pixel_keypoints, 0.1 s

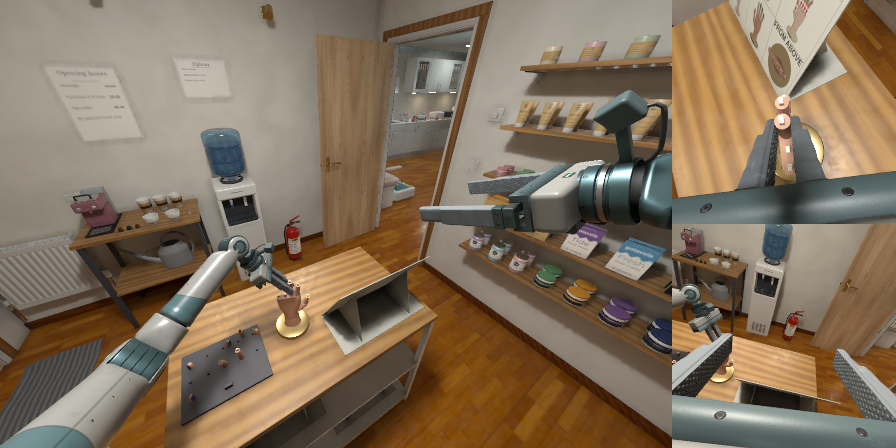R 211 -43 402, -46 -6 89, 83 -38 40, 128. L -169 235 823, 55 63 55, 20 54 -82, 17. Base. Camera 841, 0 -86 -52

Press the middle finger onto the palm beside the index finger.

R699457501 L431572507454600515454593498 B500500500
